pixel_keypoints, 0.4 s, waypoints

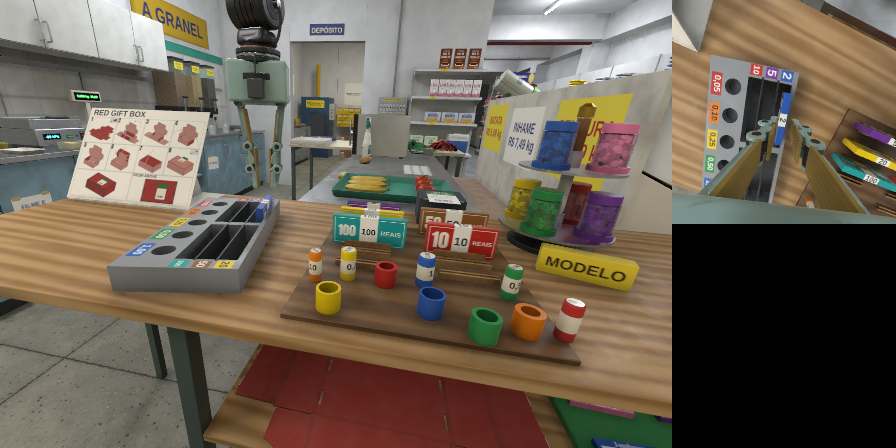R -167 -109 707, -3 94 34, 100 0 8, 26. Camera 275, 4 -94 -34

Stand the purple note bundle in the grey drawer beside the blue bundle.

R470346500460428483479425516
